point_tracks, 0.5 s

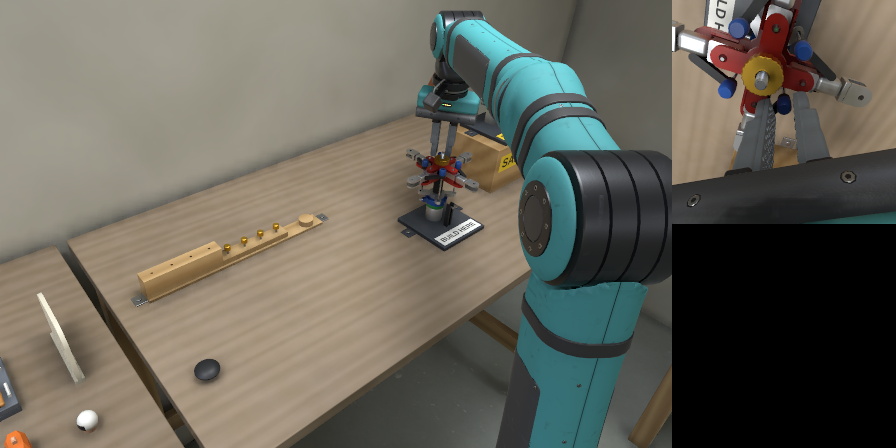R 209 -147 1060, -1 80 60, -94 -21 25, 17. Camera 1499, 2 -81 -59
0: (448.9, 91.9, 0.988)
1: (449.5, 150.7, 1.055)
2: (431.2, 147.5, 1.064)

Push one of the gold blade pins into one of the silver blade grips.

0: (418.8, 72.2, 0.944)
1: (424.7, 135.6, 1.009)
2: (399.7, 131.0, 1.023)
